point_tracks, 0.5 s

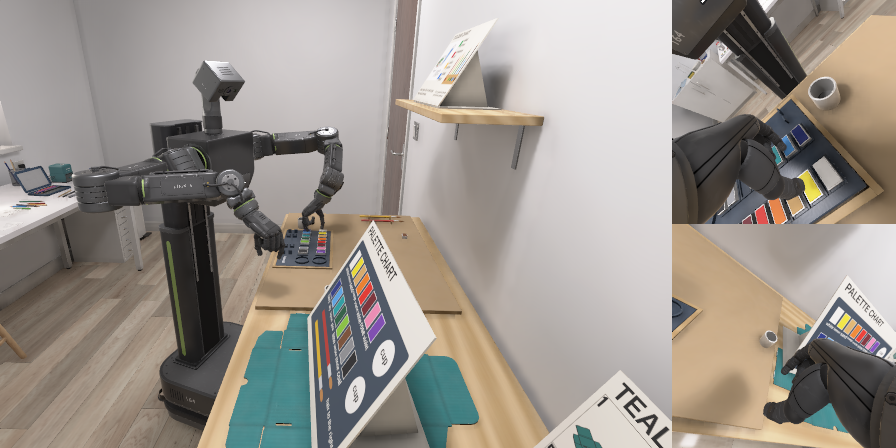R -173 77 976, -3 93 36, 94 15 -30, 27, tips 12 12 105, 13 66 106, 5 37 62, -9 34 56, -18 33 50. L -80 14 1394, 17 92 34, 99 -16 -6, 27, tips 13 -12 104, 12 -66 105, 5 -37 62, -9 -34 55, -18 -33 50. Base. Camera 563, 3 -93 -36
0: (267.0, 209.0, 0.933)
1: (260.7, 251.0, 0.983)
2: (276.8, 254.0, 0.969)
3: (0.012, 0.012, 0.105)
4: (0.013, 0.066, 0.106)
5: (0.005, 0.037, 0.062)
6: (-0.009, 0.034, 0.056)
7: (-0.018, 0.033, 0.050)
10: (307.1, 196.3, 1.353)
11: (319.6, 225.8, 1.393)
12: (307.2, 227.8, 1.396)
13: (0.013, -0.012, 0.104)
14: (0.012, -0.066, 0.105)
15: (0.005, -0.037, 0.062)
16: (-0.009, -0.034, 0.055)
17: (-0.018, -0.033, 0.050)
base: (0.000, 0.000, 0.000)

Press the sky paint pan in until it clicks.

0: (267.1, 208.6, 0.933)
1: (260.8, 250.7, 0.983)
2: (276.8, 253.7, 0.969)
4: (0.013, 0.066, 0.105)
7: (-0.018, 0.033, 0.049)
10: (307.3, 198.4, 1.357)
11: (319.9, 227.7, 1.397)
12: (307.4, 229.8, 1.400)
15: (0.005, -0.036, 0.062)
